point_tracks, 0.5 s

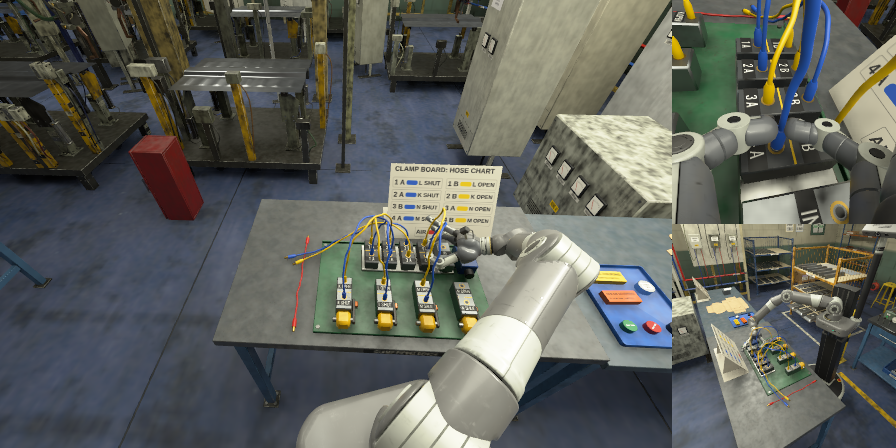R 323 89 1051, -87 9 48, 26 -74 62, 5, tips 0 -18 158, 30 120 161, 0 10 160, -30 125 157. Base. Head -13 45. Camera 905, 0 -70 -71
0: (462.1, 246.2, 0.993)
1: (425.5, 250.8, 1.043)
2: (426.0, 245.3, 1.058)
3: (0.000, -0.018, 0.158)
4: (0.030, 0.120, 0.161)
5: (0.000, 0.010, 0.160)
6: (-0.030, 0.125, 0.157)
base: (0.000, 0.000, 0.000)
head: (-0.225, 0.789)

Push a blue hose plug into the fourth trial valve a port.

0: (460.3, 249.2, 1.003)
1: (424.2, 253.2, 1.055)
2: (424.6, 248.7, 1.067)
3: (0.000, 0.003, 0.145)
4: (0.030, 0.108, 0.170)
5: (0.000, -0.018, 0.139)
6: (-0.030, 0.110, 0.169)
